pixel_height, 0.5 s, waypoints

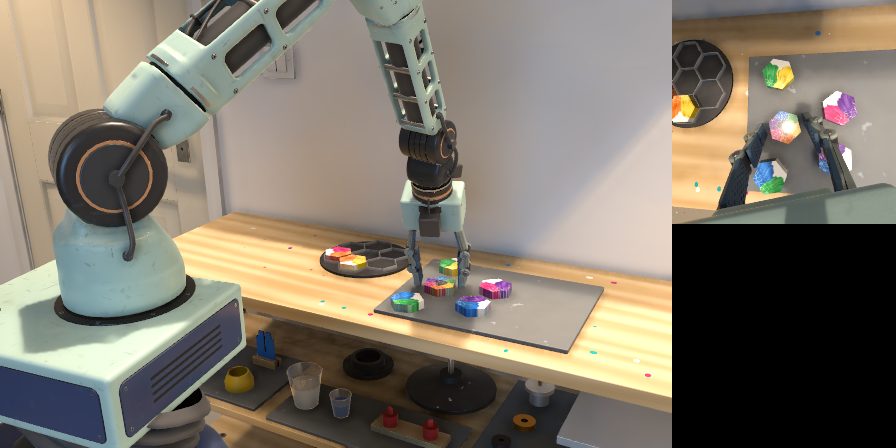R 157 490 1149, 11 93 35, 96 -1 -29, 64. Camera 531, -1 32 95, 100 5 0

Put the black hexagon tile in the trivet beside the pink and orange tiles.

R439273041500500500476
